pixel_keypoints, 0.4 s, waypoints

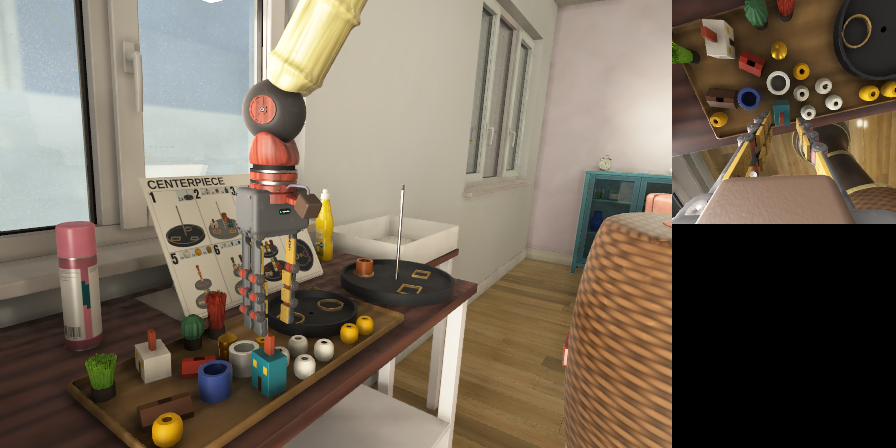R -91 126 584, -4 98 19, 73 -10 67, 40. Base. Camera 361, 4 -98 -19

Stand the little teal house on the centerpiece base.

R434579518
